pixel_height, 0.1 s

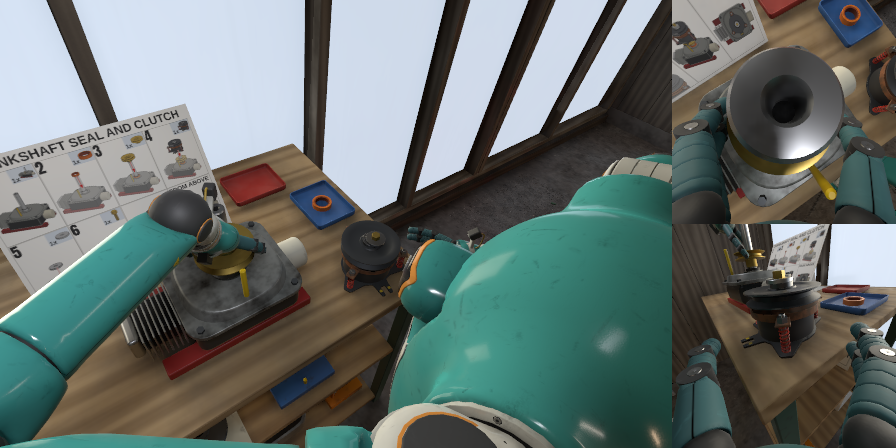R 236 668 561, -100 7 0, 1 6 100, 126, tips 0 -80 142, 12 79 144, -12 78 144. L -164 538 452, 0 85 53, 100 -1 0, 112, tips 0 64 149, 12 -65 149, -12 -65 149. Base. Camera 708, 5 71 70, 100 -7 0

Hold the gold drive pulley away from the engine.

R417256040t500499500i500500500m500500500 L224247171500500500496t500497497i500506498m500507498
